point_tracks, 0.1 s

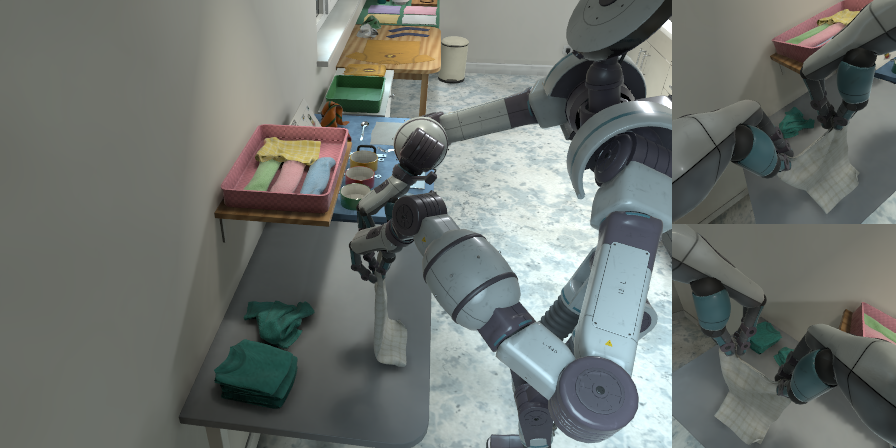R 110 47 1428, 8 92 39, -99 10 -3, 0, tips 19 47 154, 30 62 155, 5 61 155. L 95 112 1335, 14 73 67, 93 14 -34, 0, tips 20 -49 154, 31 -63 155, 6 -62 154. Base. Camera 1892, -1 -83 -56
0: (376.4, 196.8, 1.381)
1: (383.0, 241.3, 1.429)
2: (375.1, 242.1, 1.428)
3: (0.019, 0.047, 0.154)
4: (0.030, 0.062, 0.155)
5: (0.005, 0.061, 0.155)
10: (371.0, 234.3, 1.254)
11: (379.9, 271.8, 1.332)
12: (371.7, 270.3, 1.338)
13: (0.020, -0.049, 0.154)
14: (0.031, -0.063, 0.155)
15: (0.006, -0.062, 0.154)
base: (0.000, 0.000, 0.000)

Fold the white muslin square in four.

0: (373.6, 200.8, 1.390)
1: (378.1, 245.0, 1.439)
2: (370.2, 245.6, 1.437)
3: (0.026, 0.081, 0.139)
4: (0.028, 0.040, 0.145)
5: (0.007, 0.050, 0.149)
10: (367.8, 238.8, 1.262)
11: (374.7, 276.1, 1.340)
12: (366.6, 274.4, 1.346)
13: (0.025, -0.082, 0.139)
14: (0.028, -0.039, 0.144)
15: (0.007, -0.053, 0.149)
